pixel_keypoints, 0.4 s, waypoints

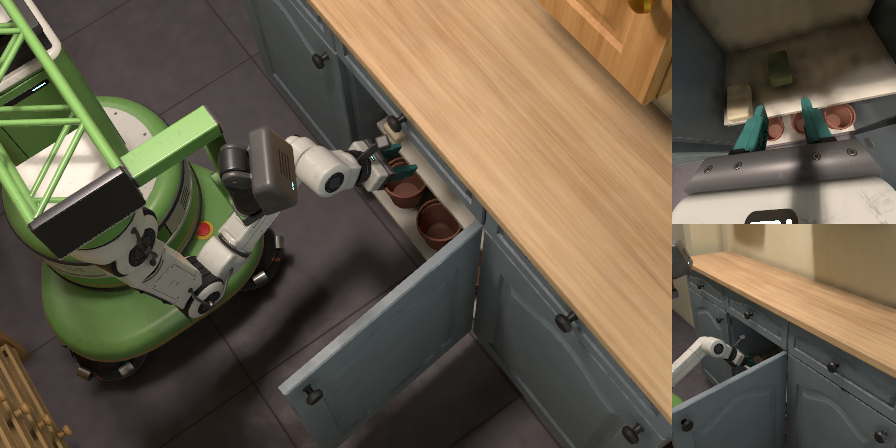R 134 -130 1894, 71 -15 69, 53 75 -39, 47. Camera 1793, -10 -40 -91

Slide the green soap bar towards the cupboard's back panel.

R550411534581390530594412536
